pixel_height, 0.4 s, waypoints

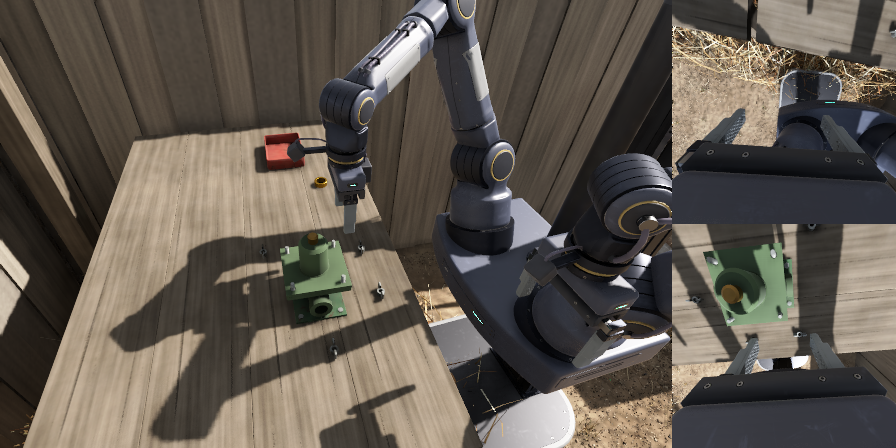R 19 491 587, 0 100 0, -19 0 98, 74. L 309 468 322, 0 100 0, -29 0 96, 110. Base. Camera 641, 0 66 75, 100 0 0

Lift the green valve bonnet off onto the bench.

R312234153500500500500 L551321173500500500500 B500500500
